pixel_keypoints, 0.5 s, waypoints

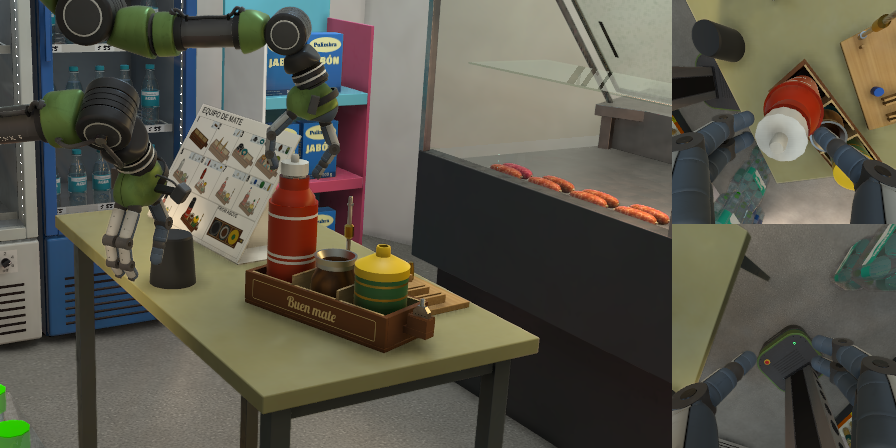R -280 53 1476, -4 96 28, -43 23 -87, 56, tips 0 -37 146, 12 36 147, -12 35 147. L -70 -104 1814, -26 93 26, 96 23 13, 60, tips 0 39 145, 12 -38 146, -12 -38 146. Base. Camera 666, 5 -96 -28

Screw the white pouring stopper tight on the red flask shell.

R305433500t500500500i500500501m500500500 L471310510474413516443408485t500500500i500500500m500500500 B500500500
